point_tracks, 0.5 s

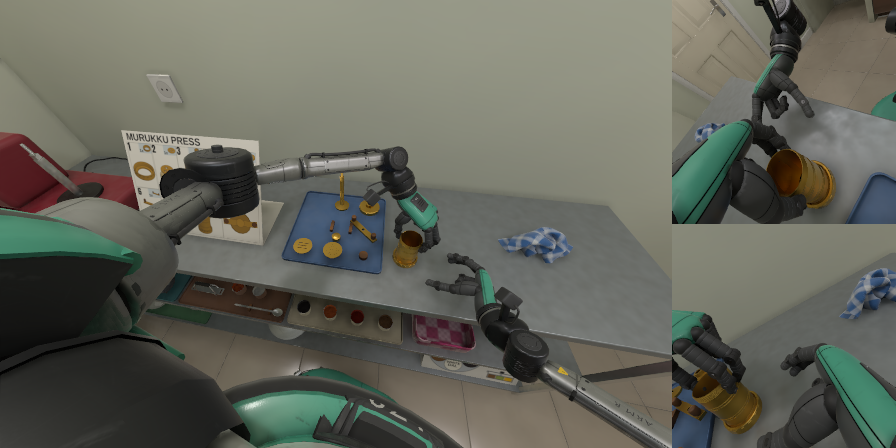R 266 117 559, -58 -16 80, 74 -52 43, 83, tips 15 -2 125, 24 96 125, 6 96 125, -10 40 66, -21 39 60. L 197 43 585, 3 65 76, -79 -45 42, 49, tips 18 -15 124, 24 -79 125, 6 -78 125, -10 -43 56, -22 -42 51. Base. Head 23 46. Camera 560, -2 -65 -76
0: (497.2, 288.6, 0.463)
1: (430.1, 282.8, 0.537)
2: (452.3, 257.5, 0.582)
3: (0.015, -0.002, 0.125)
4: (0.024, 0.096, 0.125)
5: (0.006, 0.096, 0.125)
6: (-0.010, 0.040, 0.066)
7: (-0.021, 0.039, 0.060)
10: (422.4, 207.0, 0.494)
11: (398.2, 233.1, 0.600)
12: (422.8, 245.8, 0.571)
13: (0.018, -0.015, 0.124)
14: (0.024, -0.079, 0.125)
15: (0.006, -0.078, 0.125)
16: (-0.010, -0.043, 0.056)
17: (-0.022, -0.042, 0.051)
base: (0.000, 0.000, 0.000)
head: (0.401, 0.800)

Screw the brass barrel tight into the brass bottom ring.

0: (497.4, 288.4, 0.464)
1: (430.3, 282.7, 0.538)
2: (452.4, 257.4, 0.582)
4: (0.023, 0.096, 0.125)
5: (0.006, 0.097, 0.125)
6: (-0.010, 0.040, 0.065)
10: (421.7, 208.6, 0.497)
11: (405.0, 233.3, 0.605)
12: (415.6, 249.2, 0.570)
13: (0.016, -0.044, 0.117)
14: (0.022, -0.064, 0.122)
15: (0.006, -0.064, 0.121)
17: (-0.021, -0.041, 0.051)
